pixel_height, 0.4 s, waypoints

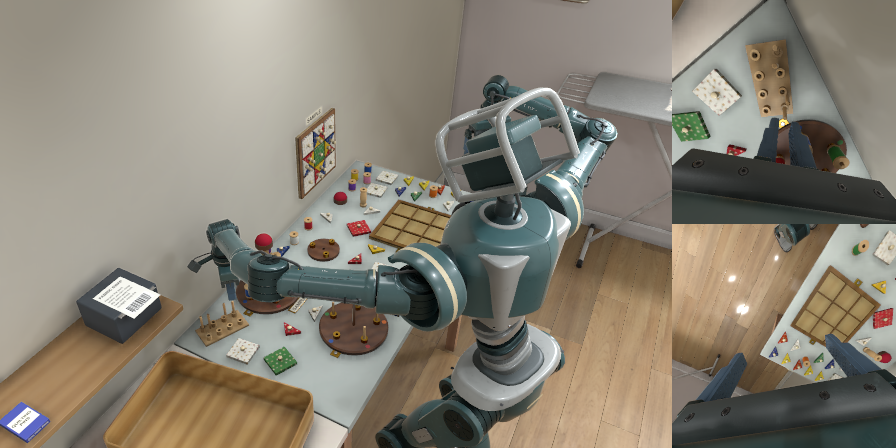R 446 939 1561, 0 100 0, -96 -1 -27, 110. L -294 1142 1169, 0 100 0, -26 0 96, 16. Base. Camera 1241, 0 61 79, 100 1 0

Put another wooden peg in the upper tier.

R484151302 L232303054499500500500 B500500500
